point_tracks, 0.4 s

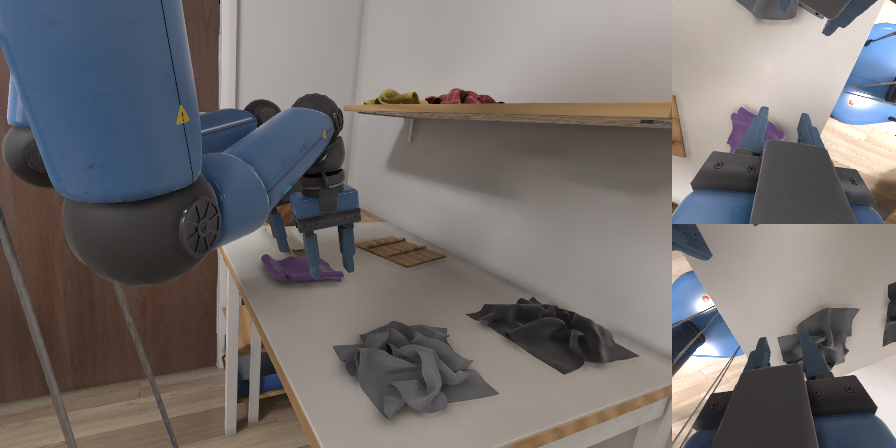R -7 67 617, 10 94 32, 95 -19 26, 44. L -74 31 726, 25 96 16, -83 30 -46, 44. Base. Camera 336, 8 -96 -25
0: (322.2, 191.9, 0.578)
1: (311.0, 269.7, 0.609)
2: (349.7, 260.9, 0.625)
10: (277.8, 177.1, 0.708)
11: (280.1, 245.4, 0.712)
12: (310.3, 234.6, 0.741)
base: (0.000, 0.000, 0.000)

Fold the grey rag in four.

0: (335.0, 194.3, 0.550)
1: (319.2, 274.0, 0.585)
2: (361.6, 269.8, 0.589)
10: (286.0, 180.1, 0.676)
11: (287.7, 251.1, 0.685)
12: (314.2, 238.8, 0.726)
